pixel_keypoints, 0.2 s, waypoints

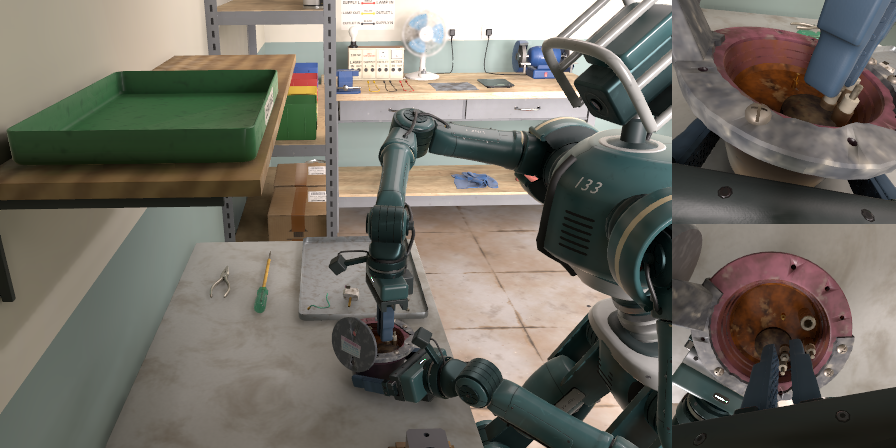R 88 192 1099, 1 92 39, -19 -38 90, 12. L 76 261 1118, -73 3 68, 64 -32 70, 99. Base. Camera 703, -1 -92 -39

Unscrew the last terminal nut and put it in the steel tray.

R549568502545664503550650501 L594724500557689497522733503 B500500500
